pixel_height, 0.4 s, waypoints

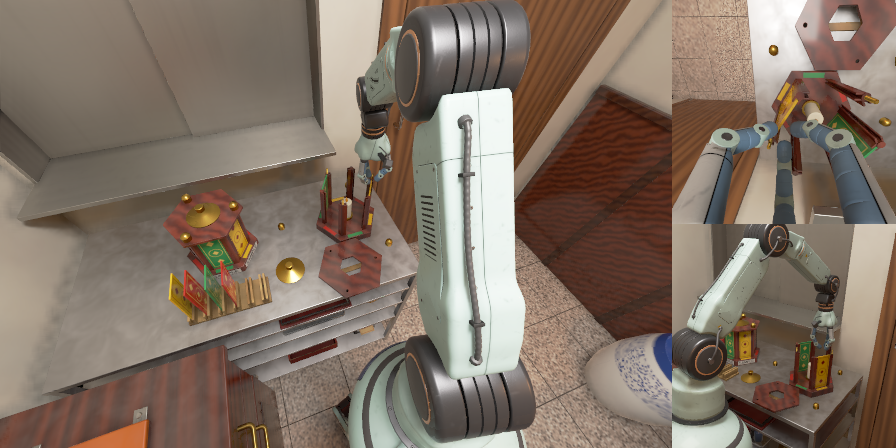R 105 532 604, 7 100 1, -98 7 18, 17, tips 0 -17 146, 14 8 146, -14 9 147. Base. Head -34 51. Camera 756, 0 78 62, 100 0 0

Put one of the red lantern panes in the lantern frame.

R366155311499497501499i499500500m500500500 B500500500 E501500
